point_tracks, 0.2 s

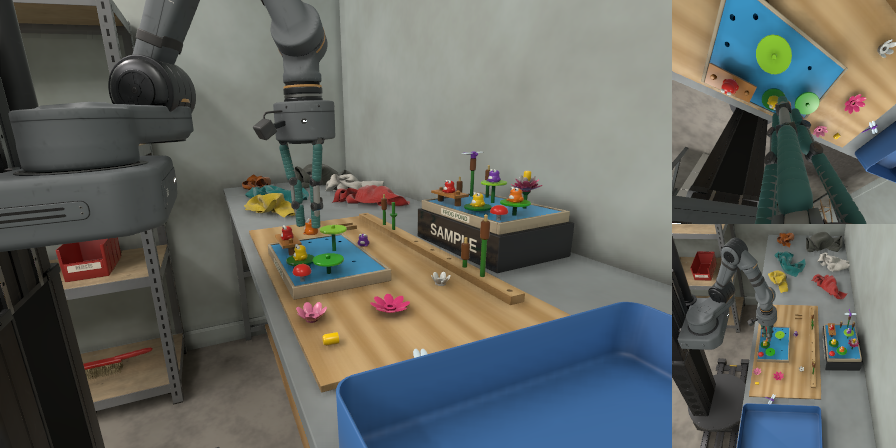R -45 -10 667, 4 96 27, 100 -5 4, 20. Base. Camera 279, -5 -96 -26
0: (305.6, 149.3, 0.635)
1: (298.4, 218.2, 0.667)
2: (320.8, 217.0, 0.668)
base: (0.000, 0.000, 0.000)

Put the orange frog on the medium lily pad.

0: (316.4, 153.2, 0.608)
1: (310.4, 225.4, 0.635)
2: (329.4, 222.9, 0.646)
